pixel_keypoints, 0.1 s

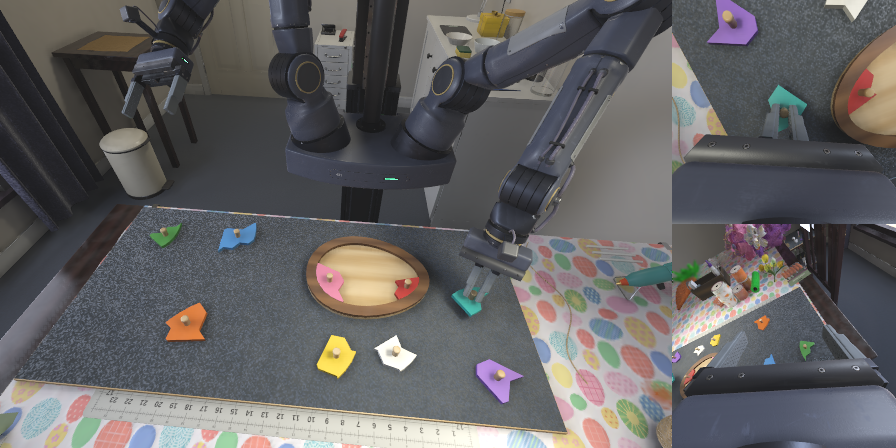R -373 -230 637, -17 96 -23, -92 -7 39, 110. L 275 136 634, -19 86 47, -85 -39 36, 13. Base. Camera 593, 3 -71 -71

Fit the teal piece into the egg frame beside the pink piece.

R331252500 L651499470622577469632582477 B500500500
